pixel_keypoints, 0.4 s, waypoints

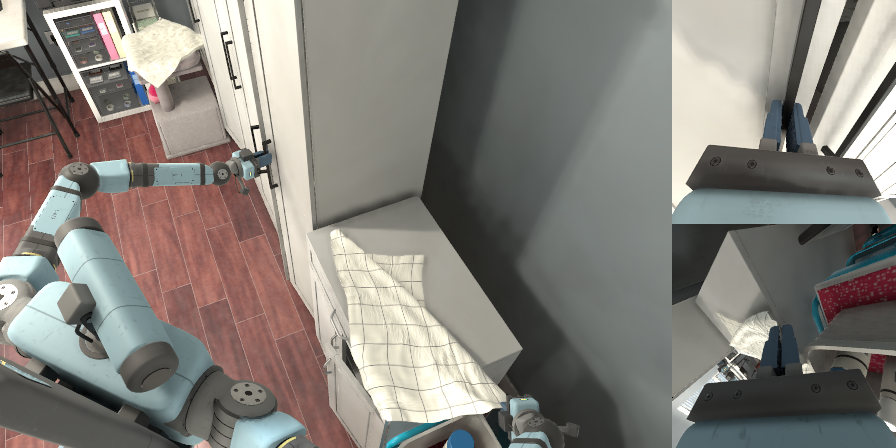R 401 425 1144, -2 2 100, 4 100 -2, 2. L -232 -224 1660, 81 -36 46, -57 -65 50, 10. Camera 2162, -1 -61 -79

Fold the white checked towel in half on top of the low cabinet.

R693804500672769500672778500 L404407507436390502438396505
